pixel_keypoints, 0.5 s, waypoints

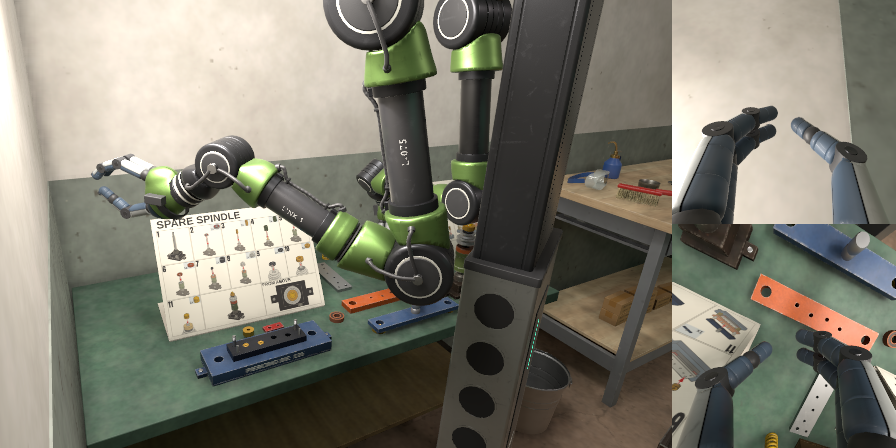R 170 71 1425, 13 98 16, -51 20 -84, 26, tips 0 -22 145, 12 21 147, -12 21 147. L -396 -71 820, -97 -17 19, -9 92 38, 15, tips 0 16 145, 12 -15 146, -12 -16 146. Base. Camera 1489, 4 -93 -37

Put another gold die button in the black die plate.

R608476568613528568605533575t500500500i500500500m500500500 L333454500272454501270421499t500500500i500500500m500500500 B500500500
